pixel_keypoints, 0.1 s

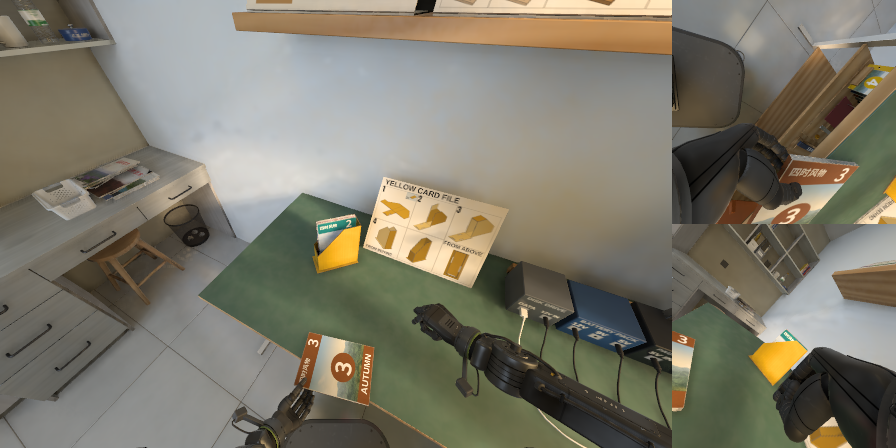R 205 252 576, -28 37 89, -54 -82 17, 0, tips 18 37 68, 14 40 104, 5 36 62, -9 33 56, -19 32 50. L -87 434 609, 56 -58 58, 0 -71 -71, 24, tips 13 -21 104, 18 -58 106, 3 -58 105, -10 -58 102, -23 -60 91. Base. Head 0 45. Camera 741, 0 -71 -71

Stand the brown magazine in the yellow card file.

R612646500t500501500i500500500m500500501r500500500l500500500 L438803511469728515470733505t500500500l500500500 B500500500 E500500
